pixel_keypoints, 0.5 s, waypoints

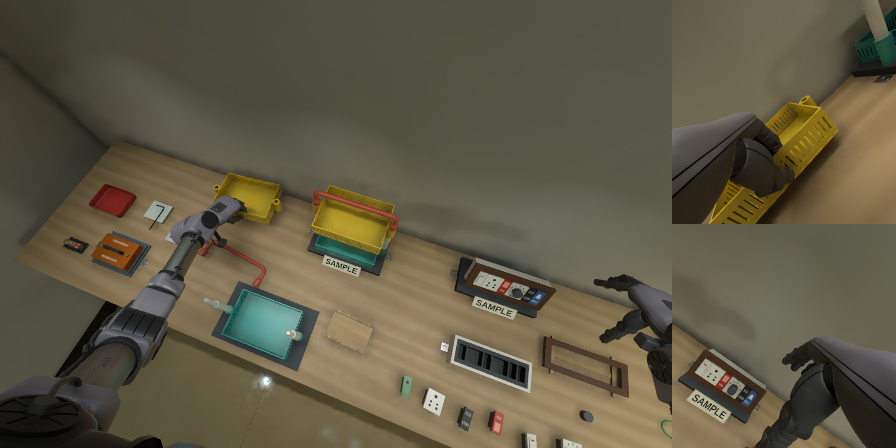R 565 180 591, 0 40 91, 34 -86 38, 96, tips 15 -12 123, 26 105 124, 5 106 125, -16 106 122, -40 102 103. L -329 -30 984, 8 17 98, -48 87 -11, 0, tips 15 -41 123, 21 -55 126, 5 -52 125, -11 -49 122, -28 -49 109. Base. Head 20 66. Camera 937, 0 -41 -91

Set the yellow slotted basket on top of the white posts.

R828613500 L387470480t503475488i499517492m500507496r500503498l500500500 B500500500
